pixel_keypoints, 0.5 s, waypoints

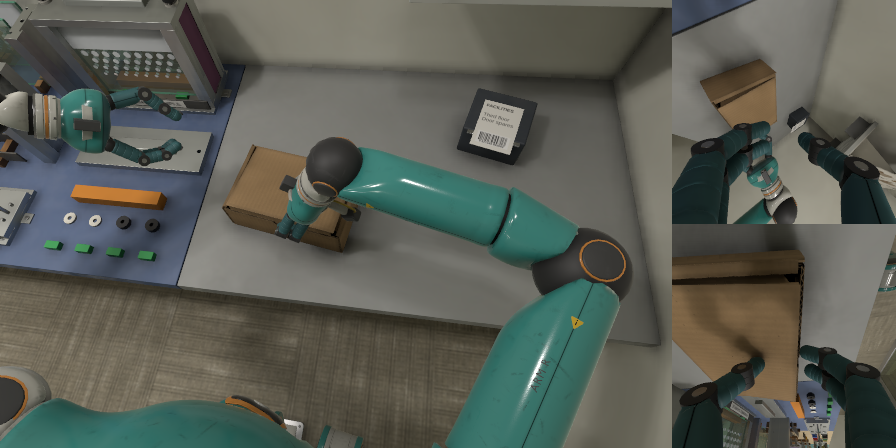R -75 -20 711, -31 22 93, -30 90 -31, 40, tips 0 -30 145, 12 25 146, -12 30 147. L -266 -151 643, 81 -3 58, 18 -94 -30, 30, tips 0 24 146, 12 -23 146, -12 -23 147. Base. Camera 1505, -8 -42 -90

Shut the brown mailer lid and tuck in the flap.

R479445530465466522452510506t500501500i500505500m500500500 L247345500336333499334384501t500500500i500501500m500500500 B500500500
